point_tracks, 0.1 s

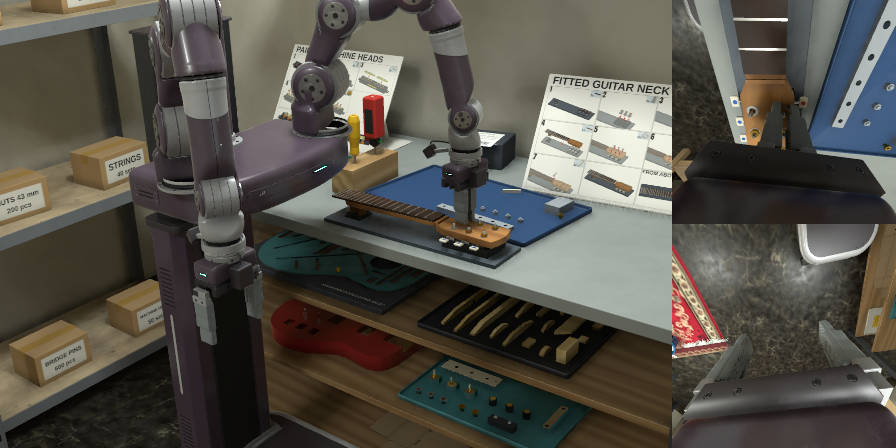R -171 162 1397, 5 92 39, 64 -33 70, 94. L 278 -18 1825, 5 92 39, 77 -29 58, 12. Base. Camera 767, -5 -92 -39
0: (224.0, 255.5, 1.350)
1: (205.5, 335.9, 1.357)
2: (255.4, 307.7, 1.437)
10: (464.3, 161.8, 1.778)
11: (468.8, 212.7, 1.834)
12: (458.9, 216.8, 1.816)
base: (0.000, 0.000, 0.000)

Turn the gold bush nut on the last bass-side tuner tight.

0: (224.3, 255.6, 1.350)
1: (205.6, 336.1, 1.357)
2: (255.6, 307.8, 1.436)
10: (464.6, 162.2, 1.778)
11: (470.2, 214.3, 1.827)
12: (458.0, 215.8, 1.822)
